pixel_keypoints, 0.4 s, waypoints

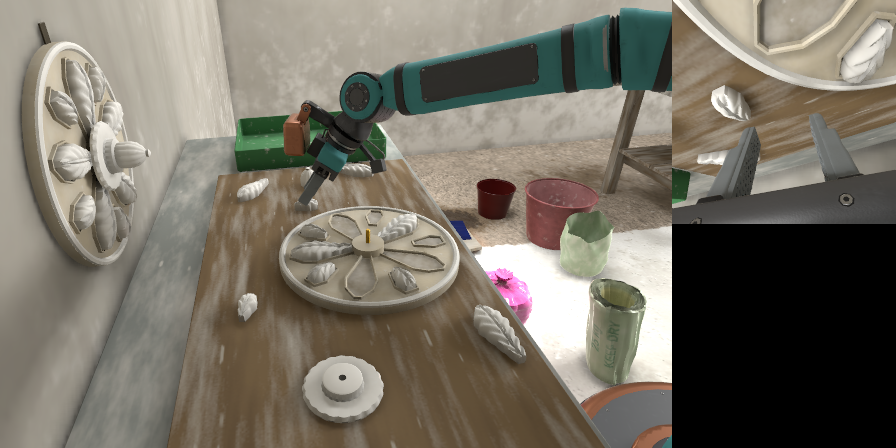R -55 -64 927, -51 70 49, -14 50 -85, 46. Camera 488, -4 -86 -50

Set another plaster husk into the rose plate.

R501373579471435558473455562
